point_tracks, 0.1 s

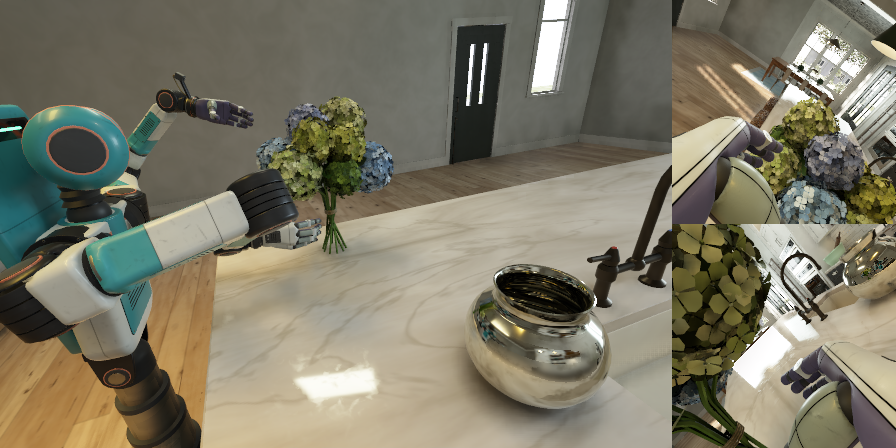R -90 -8 881, 54 -27 80, 84 15 -52, 75, tips 15 3 122, 21 92 122, 4 93 123, -12 93 119, -28 93 103. L -315 -333 946, 69 53 -50, -69 27 -66, 93, tips 15 10 122, 21 -103 119, 4 -105 123, -13 -106 119, -28 -102 98. Camera 496, -9 -91 -40
0: (275.0, 232.4, 0.785)
1: (291.3, 217.8, 0.905)
2: (317.3, 222.5, 0.856)
3: (0.015, 0.003, 0.122)
4: (0.021, 0.092, 0.122)
5: (0.004, 0.093, 0.123)
6: (-0.012, 0.093, 0.119)
7: (-0.028, 0.093, 0.103)
10: (214.1, 102.4, 1.005)
11: (215.6, 116.1, 0.908)
12: (249.1, 114.6, 0.983)
13: (0.015, 0.010, 0.122)
14: (0.021, -0.103, 0.119)
15: (0.004, -0.105, 0.123)
16: (-0.013, -0.106, 0.119)
17: (-0.028, -0.102, 0.098)

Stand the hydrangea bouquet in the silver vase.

0: (277.4, 230.8, 0.791)
1: (293.3, 216.6, 0.912)
2: (319.2, 221.2, 0.863)
4: (0.021, 0.092, 0.123)
6: (-0.012, 0.094, 0.120)
10: (214.1, 102.5, 1.005)
11: (215.6, 116.2, 0.908)
12: (249.2, 114.7, 0.983)
